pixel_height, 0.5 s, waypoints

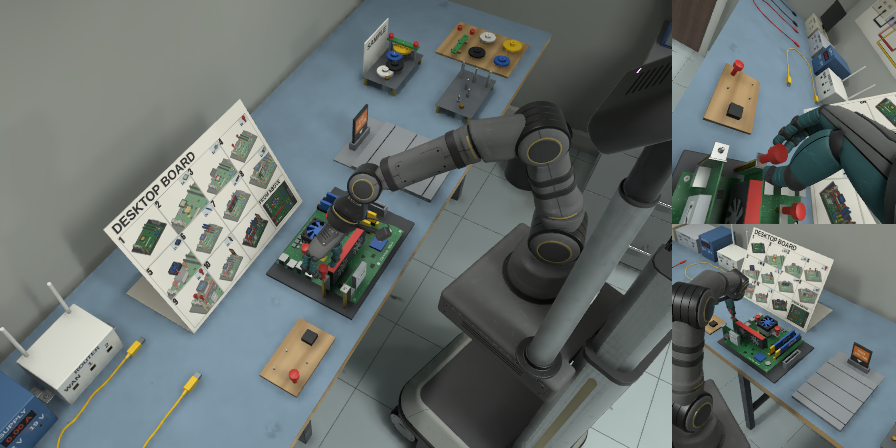R -26 1037 681, 2 100 2, -86 3 -51, 25, tips 12 20 104, 20 58 106, 5 58 105. Base. Camera 1157, 0 79 61, 100 0 0

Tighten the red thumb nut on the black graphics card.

R322267123497353500501t500500500i500499500m500499500 B500500500
